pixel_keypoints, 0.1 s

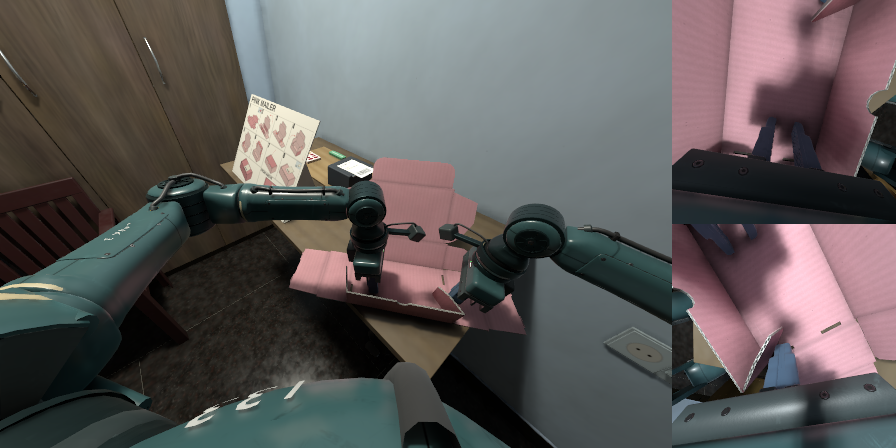R 231 156 453, -21 71 68, 48 -53 70, 0. L 85 129 498, 17 78 61, -26 63 -73, 24. Base. Camera 438, 0 -76 -65

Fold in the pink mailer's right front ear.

R636568491598626488600611498 L533532517535604508538576517 B500500500
